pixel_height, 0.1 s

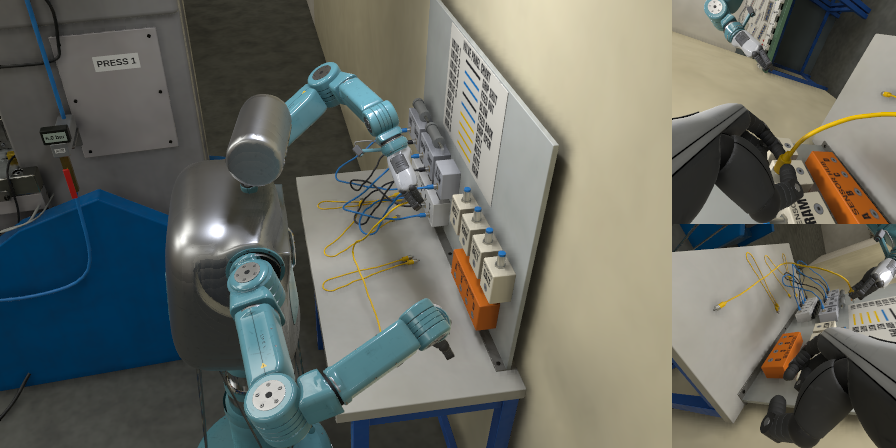R 199 979 876, 49 87 7, -14 0 99, 13, tips 17 28 106, 17 67 108, 6 44 75. L 174 904 1248, 44 90 6, -14 0 99, 1, tips 19 -36 106, 18 -58 107, 7 -45 63. Base. Camera 1245, -1 61 79, 100 2 0

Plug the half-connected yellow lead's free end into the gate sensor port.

R446342266500500500499t499500500i500500500m500500500 L414204322500500501499t501492497i503510495m500499499 B500500500
